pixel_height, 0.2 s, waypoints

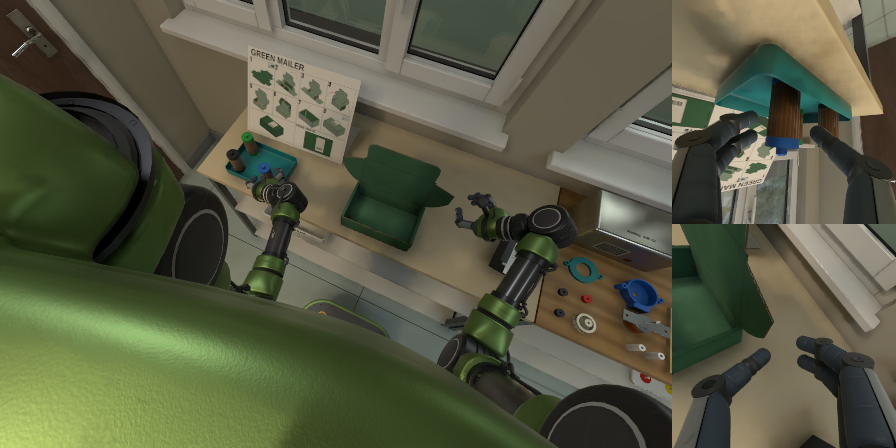R 379 722 359, -12 64 76, 76 -43 48, 28, tips 0 -23 146, 12 22 147, -12 22 147. L -244 830 529, -22 57 79, -96 0 -27, 57, tips 0 38 145, 12 -36 147, -12 -37 147. Base. Camera 909, 0 92 39, 100 0 0

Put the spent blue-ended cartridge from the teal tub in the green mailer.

R466205187t500500500i500500500m500499500 L265174070500500500501t500500500i500500500m500501500
